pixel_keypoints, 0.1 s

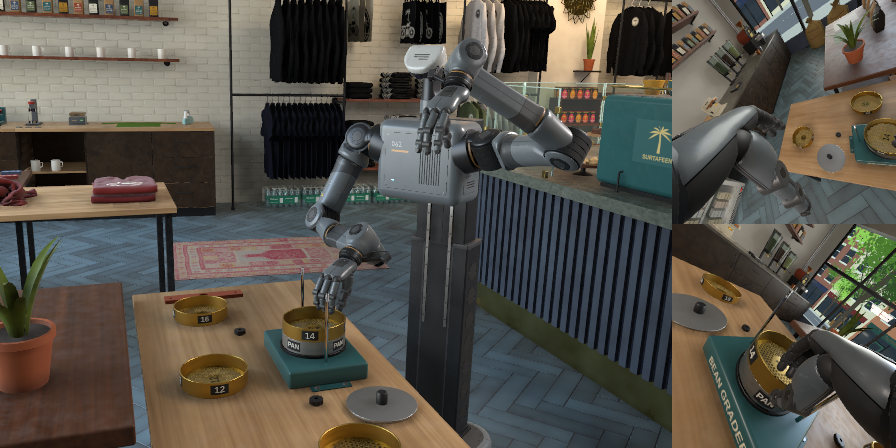R -5 220 1734, -18 98 -1, -54 -11 -83, 29, tips 17 23 123, 26 69 125, 6 68 124, -15 70 121. L 225 -177 1492, -2 97 24, 58 -18 80, 96, tips 17 13 122, 29 -106 123, 6 -107 125, -18 -107 121. Base. Camera 746, 2 -97 -23

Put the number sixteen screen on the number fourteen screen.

R505538496501607494493605498t500500500i500501500m500500500r500499500 L601301500 B500500500
